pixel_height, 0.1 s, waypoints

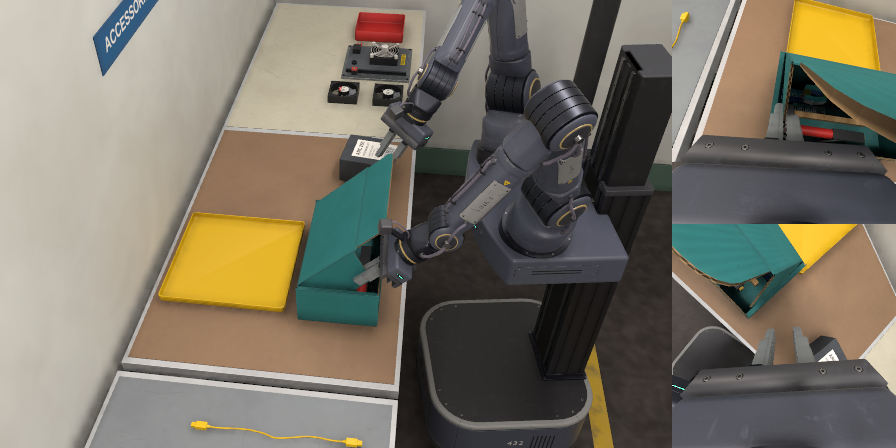R 114 994 1335, -46 89 -4, -67 -32 67, 24. L 48 1065 1014, -71 69 9, 6 -6 100, 3. Base. Camera 1199, 0 67 74, 100 0 0

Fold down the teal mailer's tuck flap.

R386156209469518470502 L360277133500500499502 B500500500
